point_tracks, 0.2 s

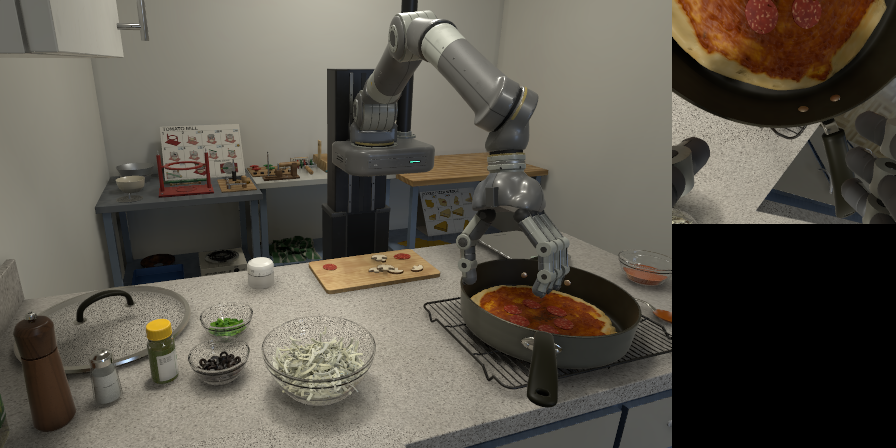R 291 88 783, 5 100 7, 73 2 -69, 108, tips 0 -71 176, 30 63 178, 0 60 178, -30 61 178. Base. Camera 1415, 0 -94 -33
0: (506.2, 204.0, 0.775)
1: (472.3, 271.8, 0.827)
2: (547.3, 278.8, 0.739)
3: (0.000, -0.071, 0.176)
4: (0.030, 0.063, 0.178)
5: (0.000, 0.060, 0.178)
6: (-0.030, 0.061, 0.178)
base: (0.000, 0.000, 0.000)

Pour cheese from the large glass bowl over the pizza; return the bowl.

0: (500.8, 205.4, 0.769)
1: (473.4, 273.8, 0.818)
2: (530.8, 281.9, 0.729)
3: (0.000, -0.063, 0.176)
4: (0.030, 0.052, 0.178)
5: (0.000, 0.047, 0.178)
6: (-0.030, 0.048, 0.178)
